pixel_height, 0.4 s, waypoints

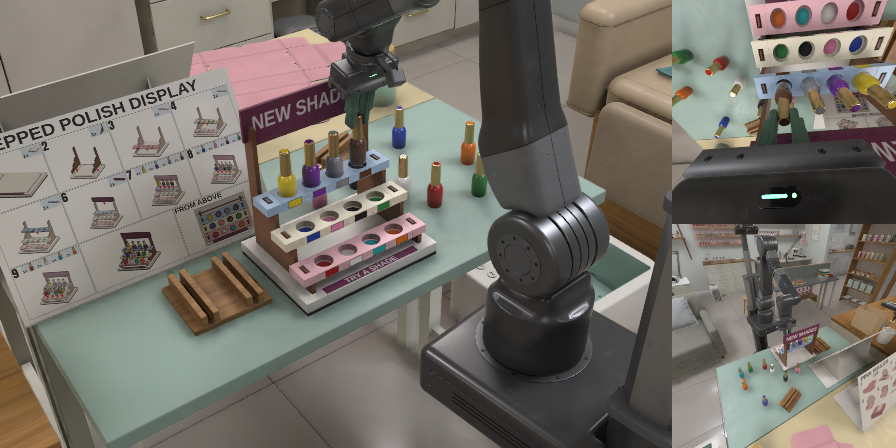R 14 682 1268, -13 98 18, -82 0 -58, 17. Base. Camera 921, -2 58 81, 100 3 0

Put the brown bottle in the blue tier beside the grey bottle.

R356125224500500500496 B500500500
